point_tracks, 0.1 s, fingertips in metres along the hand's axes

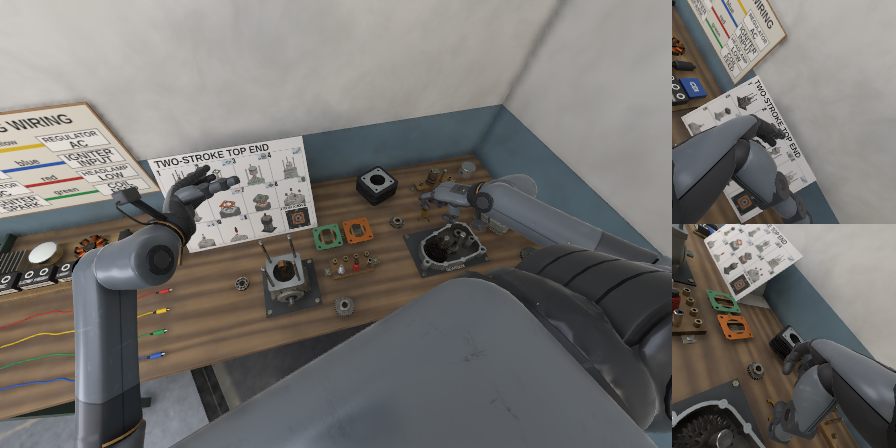R 294 -34 748, 0 46 89, -70 -63 33, 23, tips 17 19 108, 26 74 109, 6 43 74, -13 40 66. L -240 -95 521, 63 -58 51, 74 24 -63, 96, tips 17 13 122, 29 -106 123, 6 -107 125, -18 -107 121. Base. Camera 738, 0 -55 -83
0: (451.1, 187.7, 0.642)
1: (440.7, 216.1, 0.741)
2: (428.6, 207.1, 0.756)
3 thumb: (0.017, 0.019, 0.108)
4 index: (0.026, 0.074, 0.109)
5 middle: (0.006, 0.043, 0.074)
6 ring: (-0.013, 0.040, 0.066)
10: (160.7, 209.2, 0.459)
11: (231.5, 180.3, 0.484)
12: (206.3, 173.4, 0.558)
13 thumb: (0.017, 0.013, 0.122)
14 index: (0.029, -0.106, 0.123)
15 middle: (0.006, -0.107, 0.125)
16 ring: (-0.018, -0.107, 0.121)
base: (0.000, 0.000, 0.000)

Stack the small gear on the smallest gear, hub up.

0: (437.5, 184.7, 0.665)
1: (428.5, 212.3, 0.766)
2: (416.9, 203.6, 0.779)
5 middle: (0.006, 0.043, 0.075)
6 ring: (-0.013, 0.041, 0.066)
10: (160.8, 209.0, 0.460)
11: (231.5, 180.2, 0.484)
12: (206.4, 173.4, 0.558)
